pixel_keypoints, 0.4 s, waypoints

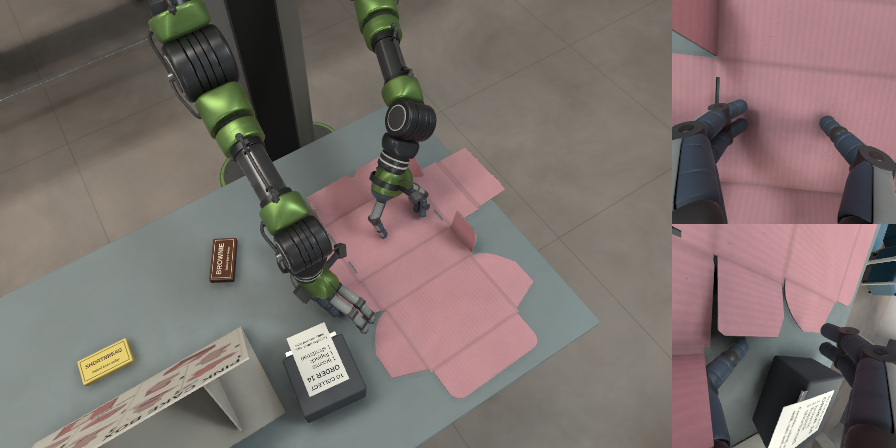R 25 178 993, 54 68 50, 62 8 -78, 79, tips 0 -49 145, 12 48 147, -12 47 147. L 142 -8 1120, 26 68 68, -83 52 -20, 80, tips 0 49 146, 12 -48 146, -12 -48 147. Base. Camera 1004, -4 -48 -87

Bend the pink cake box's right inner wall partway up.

R467572508486622509519642503t500500500i500500500m500500500 L547436514537514514577478513t500505500i500500501m500504501 B507494514
